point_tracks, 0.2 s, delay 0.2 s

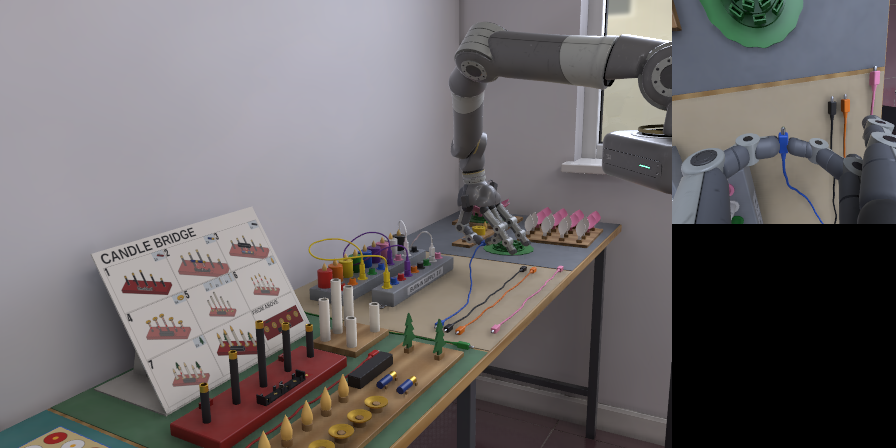R 407 54 1869, 20 96 20, 70 1 -71, 7, tips 0 -17 157, 30 107 170, 0 14 160, -30 101 174. Base. Camera 570, -4 -97 -23
0: (477.0, 200.3, 1.845)
1: (479.7, 242.6, 1.879)
2: (488.2, 242.9, 1.859)
3: (0.000, -0.017, 0.157)
4: (0.030, 0.107, 0.170)
5: (0.000, 0.014, 0.160)
6: (-0.030, 0.101, 0.174)
base: (0.000, 0.000, 0.000)

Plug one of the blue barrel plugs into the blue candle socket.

0: (442.0, 204.4, 1.861)
1: (450.7, 245.4, 1.892)
2: (456.6, 245.2, 1.878)
3: (0.000, -0.014, 0.156)
4: (0.030, 0.102, 0.173)
5: (0.000, 0.007, 0.156)
6: (-0.030, 0.096, 0.176)
